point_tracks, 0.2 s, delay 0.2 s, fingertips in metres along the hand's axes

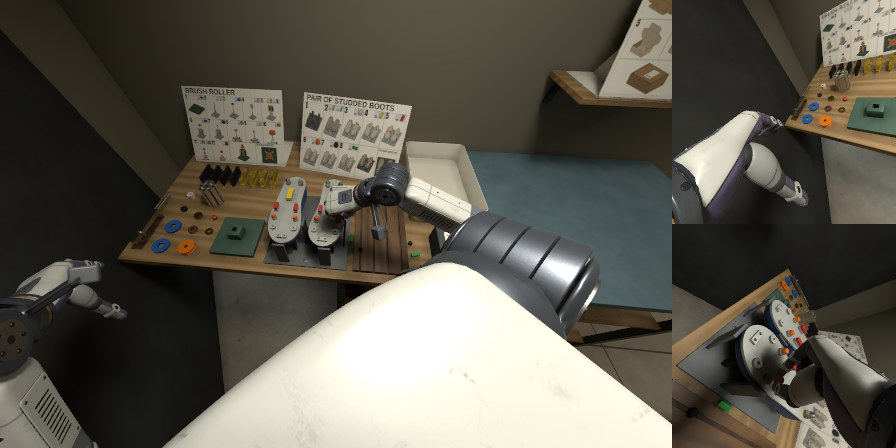R 7 -23 662, -1 26 96, -100 -5 0, 2, tips 16 33 124, 17 56 126, 6 45 63, -10 43 56, -22 42 51. L -437 126 426, -5 41 91, 69 67 -27, 96, tips 15 12 123, 21 -106 124, 4 -106 125, -13 -107 122, -28 -104 102. Base. Head -40 54. Camera 672, 0 -58 -81
0: (338.6, 200.7, 0.546)
1: (341.2, 215.4, 0.662)
2: (333.7, 215.1, 0.662)
3 thumb: (0.016, 0.033, 0.124)
4 index: (0.017, 0.056, 0.126)
5 middle: (0.006, 0.045, 0.063)
6 ring: (-0.010, 0.043, 0.056)
7 little: (-0.022, 0.042, 0.051)
10: (29.8, 277.5, 0.316)
11: (118.5, 313.0, 0.410)
12: (93.1, 267.1, 0.441)
13 thumb: (0.015, 0.012, 0.123)
14 index: (0.021, -0.106, 0.124)
15 middle: (0.004, -0.106, 0.125)
16 ring: (-0.013, -0.107, 0.122)
17 little: (-0.028, -0.104, 0.102)
base: (0.000, 0.000, 0.000)
head: (-0.689, 0.948)

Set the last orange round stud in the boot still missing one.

0: (339.8, 202.9, 0.552)
1: (340.3, 217.2, 0.668)
2: (333.6, 216.8, 0.667)
3 thumb: (0.017, 0.043, 0.121)
4 index: (0.017, 0.047, 0.122)
6 ring: (-0.010, 0.043, 0.055)
7 little: (-0.021, 0.042, 0.051)
10: (29.9, 277.4, 0.317)
11: (118.6, 313.0, 0.410)
12: (93.2, 267.0, 0.441)
